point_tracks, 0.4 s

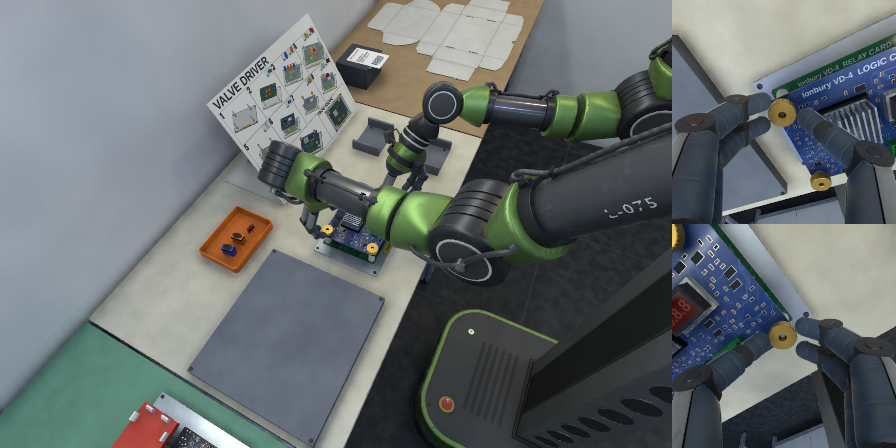R 153 -73 919, 6 58 81, 87 -43 25, 21, tips 0 -20 144, 12 18 146, -12 17 146. L -19 4 874, 4 59 81, 85 -44 28, 22, tips 0 20 145, 12 -19 147, -12 -19 147. Base. Camera 766, -5 -58 -81
0: (405.4, 154.6, 0.822)
1: (393.5, 195.4, 0.914)
2: (408.1, 188.1, 0.924)
3: (0.000, -0.020, 0.144)
4: (0.012, 0.018, 0.146)
5: (-0.012, 0.017, 0.146)
10: (322.7, 189.1, 0.777)
11: (334.5, 220.7, 0.880)
12: (318.1, 229.1, 0.868)
13: (0.000, 0.020, 0.145)
14: (0.012, -0.019, 0.147)
15: (-0.012, -0.019, 0.147)
base: (0.000, 0.000, 0.000)

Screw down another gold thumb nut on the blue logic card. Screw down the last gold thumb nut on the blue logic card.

0: (405.7, 154.4, 0.820)
1: (401.4, 199.3, 0.904)
2: (399.5, 184.7, 0.930)
3: (0.000, -0.021, 0.145)
4: (0.012, 0.021, 0.147)
5: (-0.012, 0.021, 0.147)
10: (322.4, 189.2, 0.777)
11: (326.1, 216.7, 0.887)
12: (326.5, 233.3, 0.860)
13: (0.000, 0.022, 0.145)
14: (0.012, -0.020, 0.147)
15: (-0.012, -0.021, 0.147)
